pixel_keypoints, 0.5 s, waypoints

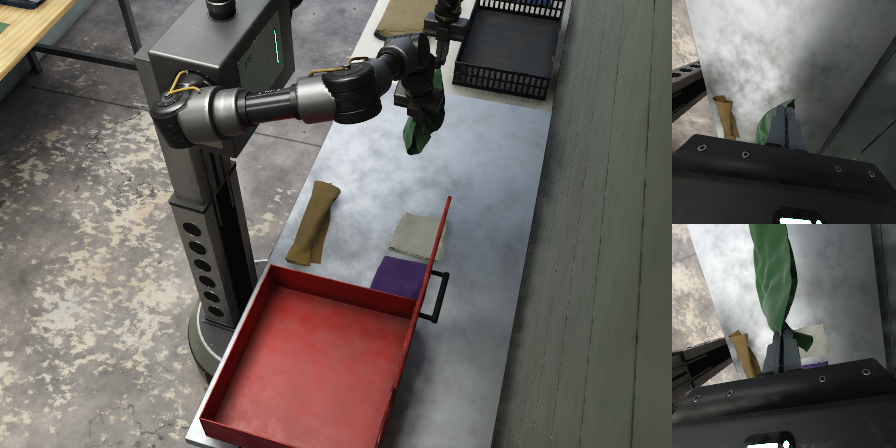R 208 -270 1768, 10 35 93, 94 26 -20, 2. L 288 -451 1915, -2 74 68, 94 24 -23, 2. Base. Camera 1545, -3 -64 -77

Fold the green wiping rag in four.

R581302500575337500586342499 L609193500608255499598253500 B500500500
